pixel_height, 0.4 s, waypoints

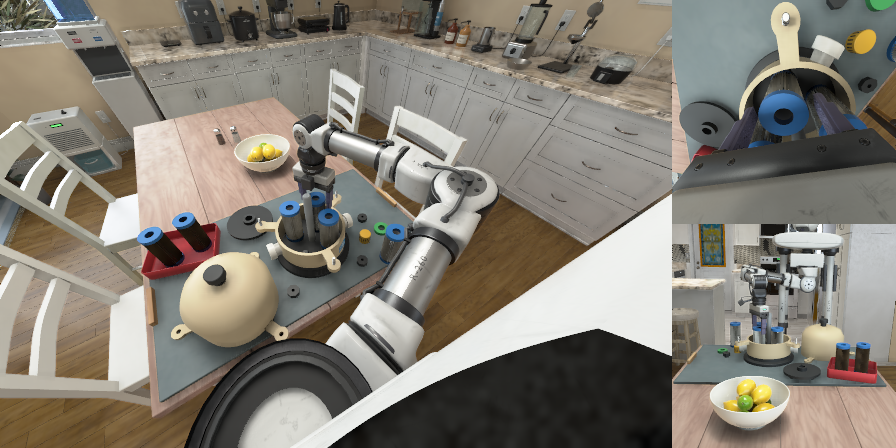R -62 483 518, 0 100 1, 90 0 -45, 79. Base. Head -27 49. Camera 651, 0 75 66, 100 0 0

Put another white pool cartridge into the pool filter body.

R315194193500500500500 B500500500 E500500
